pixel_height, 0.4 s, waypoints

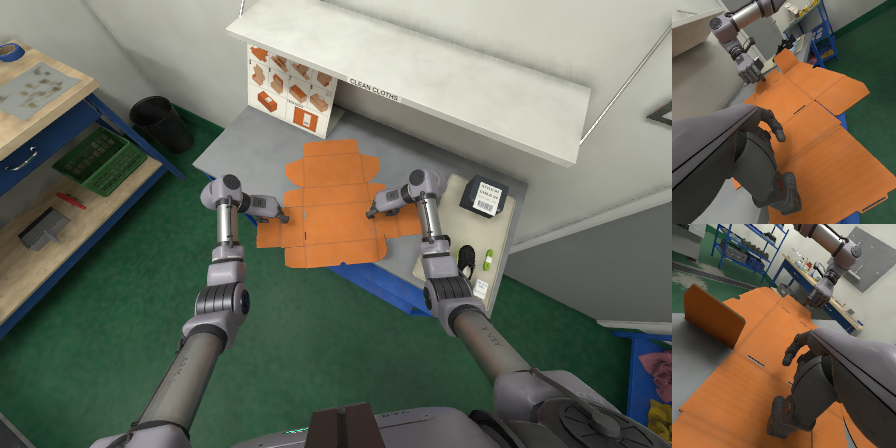R 160 762 329, -11 99 -1, -99 -11 -6, 27, tips 15 17 109, 24 75 110, 5 44 74, -11 40 66, -27 37 59. L -221 761 306, 10 99 0, -99 10 -6, 27, tips 15 -17 108, 24 -75 109, 5 -44 74, -11 -40 66, -27 -38 60. Base. Head -8 69. Camera 788, 0 93 36, 100 0 0

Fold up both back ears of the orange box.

R379214026500500500501t500500500i500500500m500500500r500500500l500500500 L275220027500500500501t500500500i500500500m500500499r500500500l500500500 B580451518
